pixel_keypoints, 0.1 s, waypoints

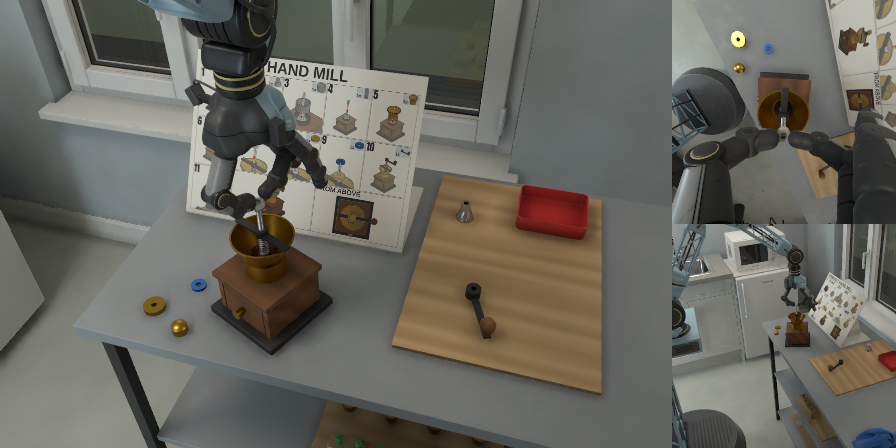R -109 -32 871, 3 75 67, 66 -52 55, 10, tips 0 -18 158, 30 104 173, 0 15 160, -30 95 177. Base. Camera 769, -3 -75 -66

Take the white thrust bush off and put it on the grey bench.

R399335493404452496415442490t500505498i500504497m500492497r500501500
